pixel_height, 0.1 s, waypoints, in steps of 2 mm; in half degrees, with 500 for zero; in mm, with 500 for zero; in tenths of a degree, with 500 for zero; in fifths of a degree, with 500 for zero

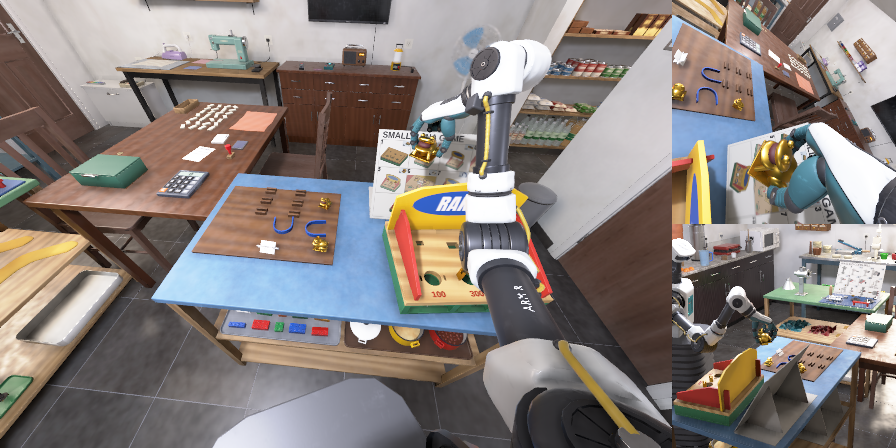R 247 279 550, 9 99 13, -74 -2 67, 50, tips 15 15 124, 24 79 126, 6 80 125, -10 42 56, -22 41 51. Base. Head -17 41. Camera 1375, 2 72 69, 100 -2 0

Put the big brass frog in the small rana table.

R427146549500501500485t501522496i499490499m500487497r500500500l501499501 B507467441 E498500
